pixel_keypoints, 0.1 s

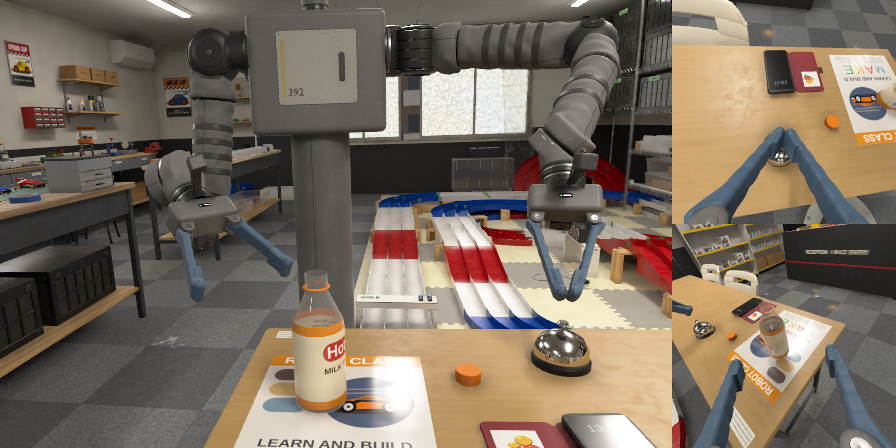R -130 74 664, 58 61 -55, -76 16 -63, 124. L 323 94 657, -17 90 -41, -95 -3 31, 0. Camera 1049, -3 -98 -21

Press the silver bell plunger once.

L725483500718596501738599499
